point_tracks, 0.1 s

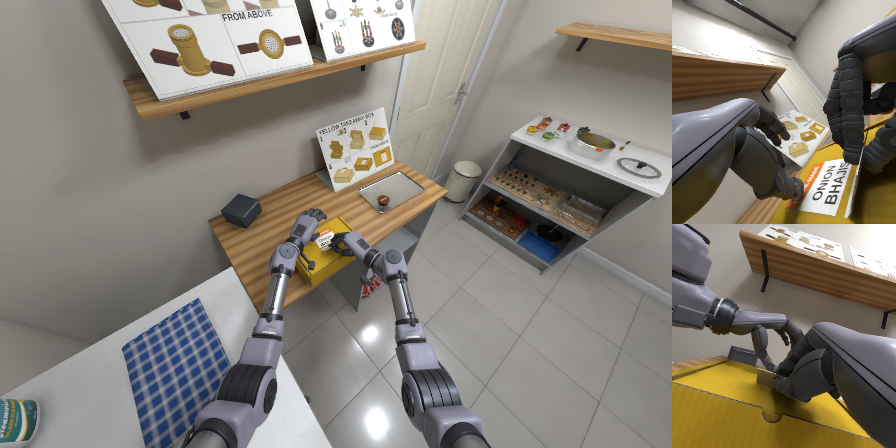R -11 78 800, -72 13 69, -32 -93 -16, 0, tips 15 40 124, 21 50 126, 5 51 126, -11 40 59, -27 38 54. L -58 3 834, 34 -12 93, -28 93 22, 55, tips 14 -8 124, 23 -77 125, 5 -78 125, -14 -79 122, -35 -79 110. Base. Head 0 50. Camera 766, 0 -64 -77
0: (358.3, 242.5, 0.718)
1: (332.7, 247.4, 0.802)
2: (330.9, 242.3, 0.799)
3: (0.015, 0.040, 0.124)
4: (0.021, 0.050, 0.126)
5: (0.005, 0.051, 0.126)
6: (-0.011, 0.040, 0.059)
7: (-0.027, 0.038, 0.054)
10: (304.6, 228.4, 0.722)
11: (316.9, 233.1, 0.842)
12: (322.3, 214.4, 0.826)
13: (0.014, -0.008, 0.124)
14: (0.023, -0.077, 0.125)
15: (0.005, -0.078, 0.125)
16: (-0.014, -0.079, 0.122)
17: (-0.035, -0.079, 0.110)
base: (0.000, 0.000, 0.000)
head: (0.002, 0.873)

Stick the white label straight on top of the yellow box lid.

0: (358.3, 242.6, 0.718)
1: (332.8, 247.5, 0.802)
2: (331.0, 242.4, 0.799)
3: (0.017, 0.055, 0.119)
4: (0.020, 0.042, 0.123)
5: (0.005, 0.043, 0.122)
6: (-0.011, 0.041, 0.057)
7: (-0.027, 0.039, 0.053)
10: (300.6, 231.1, 0.710)
11: (313.7, 235.1, 0.830)
12: (318.9, 216.9, 0.814)
13: (0.015, -0.013, 0.124)
14: (0.023, -0.076, 0.125)
16: (-0.014, -0.078, 0.122)
17: (-0.034, -0.079, 0.110)
